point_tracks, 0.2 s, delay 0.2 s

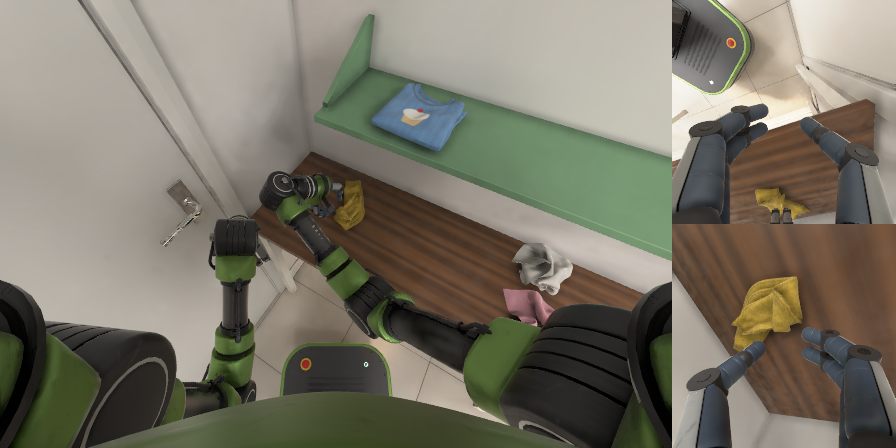R -14 -63 797, 32 27 91, -74 67 6, 40, tips 0 -29 145, 12 28 147, -12 28 146. L -225 77 720, 4 46 89, -55 -73 40, 34, tips 0 26 145, 12 -25 146, -12 -25 146. Base. Camera 1531, 0 -52 -85
0: (315.7, 188.0, 0.688)
1: (337.6, 196.8, 0.795)
2: (323.7, 209.4, 0.799)
3: (0.000, -0.029, 0.145)
4: (0.012, 0.028, 0.147)
5: (-0.012, 0.028, 0.146)
10: (241.1, 231.9, 0.614)
11: (252.8, 242.5, 0.731)
12: (260.7, 257.1, 0.709)
13: (0.000, 0.026, 0.145)
14: (0.012, -0.025, 0.146)
15: (-0.012, -0.025, 0.146)
base: (0.000, 0.000, 0.000)

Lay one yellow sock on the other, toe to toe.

0: (313.7, 190.3, 0.690)
1: (336.3, 199.1, 0.796)
2: (322.1, 211.4, 0.801)
4: (0.012, 0.028, 0.146)
10: (241.2, 231.9, 0.614)
11: (252.8, 242.5, 0.731)
12: (260.8, 257.1, 0.709)
13: (0.000, 0.027, 0.145)
base: (0.000, 0.000, 0.001)
